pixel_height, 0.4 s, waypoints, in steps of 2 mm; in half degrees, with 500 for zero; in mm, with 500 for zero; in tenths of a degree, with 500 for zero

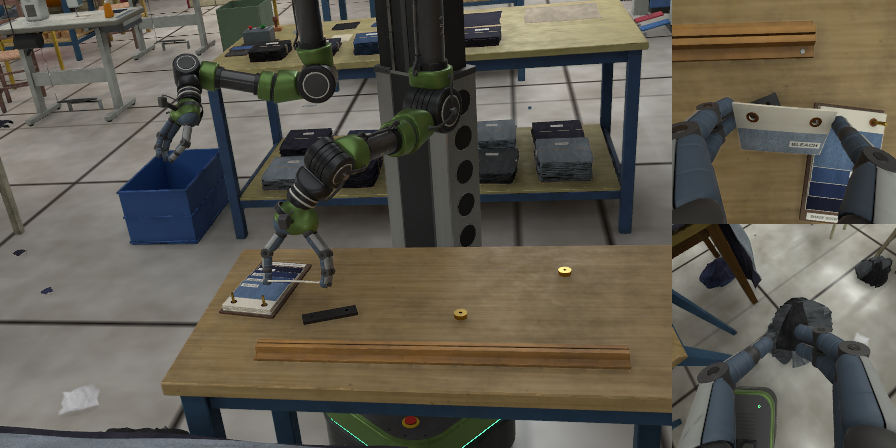R -505 637 1817, -47 74 -47, -70 0 71, 24, tips 0 -21 145, 12 20 147, -12 20 147. L -162 730 1282, -9 91 -40, -95 4 30, 106, tips 0 62 145, 12 -61 146, -12 -61 147. Base. Camera 1670, -5 44 90, 99 12 0

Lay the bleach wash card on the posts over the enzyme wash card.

R167154516500500500501t500500500i500500500m500500500 L255278460530503492496t500498501i500502500m500502501 B500500500
